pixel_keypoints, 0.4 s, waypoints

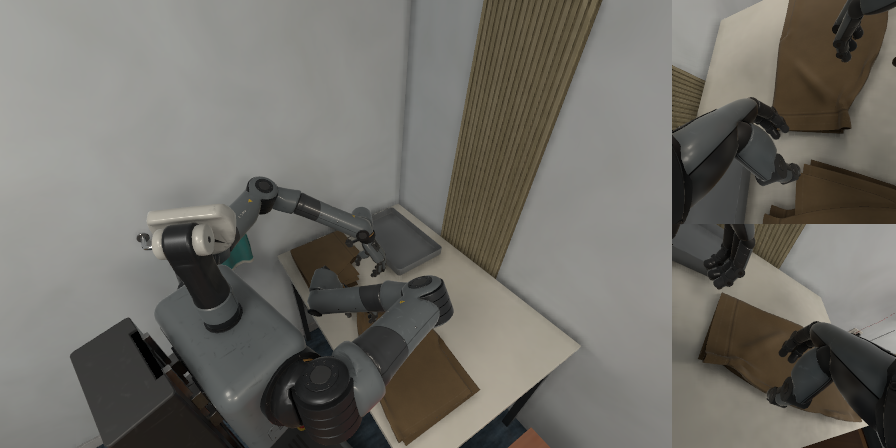R 80 304 1077, 7 77 63, 100 -8 0, 52, tips 17 12 124, 27 81 125, 6 82 125, -16 81 121. L 116 169 1211, -29 64 72, -87 -49 8, 52, tips 16 -13 123, 27 -81 124, 6 -81 124, -16 -81 121. Base. Camera 1034, -8 -76 -64

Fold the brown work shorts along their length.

R517569608508599610529604590t500499500i500500500m500500500r500500500 L545550528536576531554589501t500500500i500500500m500500500r499499500 B500500500
